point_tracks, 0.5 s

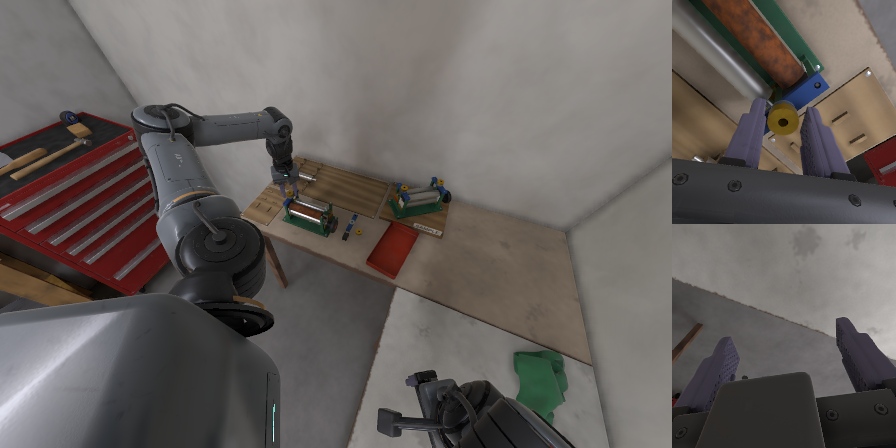R 154 335 387, 0 61 79, 15 78 -61, 94. L -184 -124 890, 0 61 79, -97 19 -15, 35. Base. Head 82 52. Camera 754, 0 -61 -79
0: (453.2, 423.8, 0.292)
1: (412.6, 377.6, 0.422)
2: (438.3, 464.5, 0.352)
10: (283.3, 167.2, 0.795)
11: (281.8, 192.9, 0.885)
12: (295.6, 190.6, 0.894)
base: (0.000, 0.000, 0.000)
head: (1.426, 0.912)

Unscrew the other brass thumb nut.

0: (453.3, 423.8, 0.292)
1: (412.6, 377.6, 0.422)
2: (438.4, 464.5, 0.352)
10: (283.1, 167.2, 0.795)
11: (284.3, 188.5, 0.901)
12: (293.3, 195.0, 0.878)
head: (1.424, 0.912)
